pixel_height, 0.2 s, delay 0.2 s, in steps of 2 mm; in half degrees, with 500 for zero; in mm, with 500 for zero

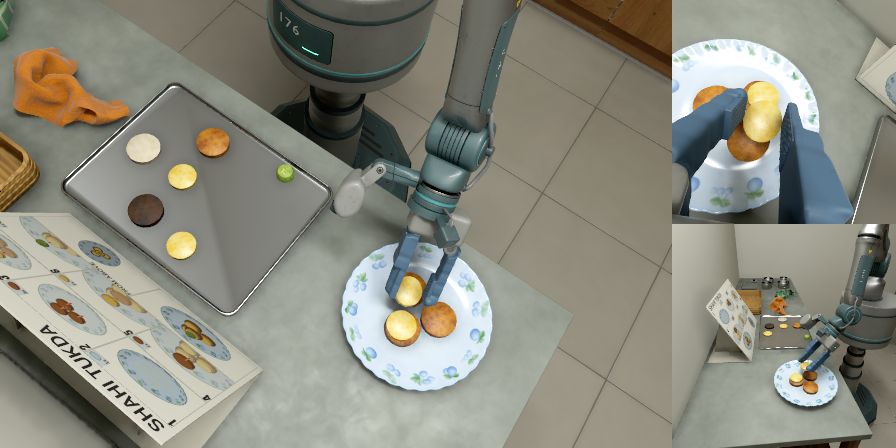R 166 849 268, -25 72 -64, -96 -10 26, 41. Camera 1745, 8 91 40, 100 -8 0

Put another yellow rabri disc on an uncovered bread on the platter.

R428311437500493500499
